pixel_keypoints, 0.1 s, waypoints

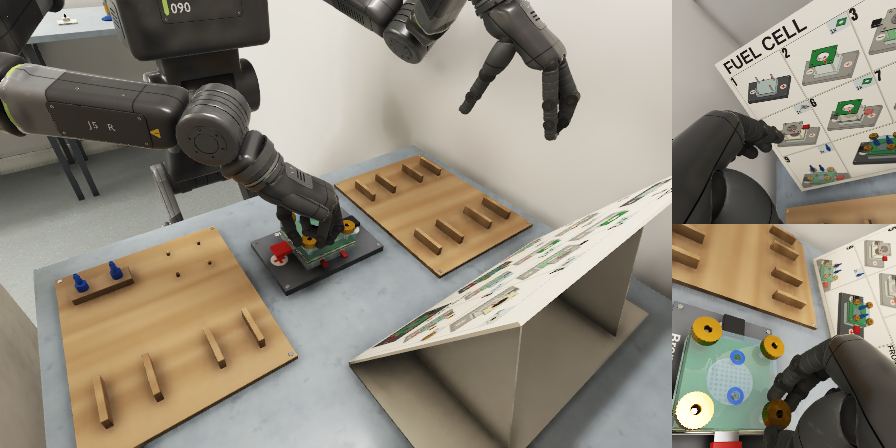R -41 21 574, -3 77 64, 99 -7 13, 17, tips 13 30 124, 24 62 126, 6 62 125, -10 40 63, -21 39 56. L 235 -146 515, -3 77 64, -80 -40 44, 96, tips 15 12 123, 21 -106 124, 4 -106 125, -13 -107 122, -28 -105 102. Base. Camera 446, 3 -77 -64

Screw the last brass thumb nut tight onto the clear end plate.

R471418502465517506480518497t504516495i499491498m500492497r500500499l501501499 L703194500t500500500i500500500m500500501r500501500l500500500 B500500500
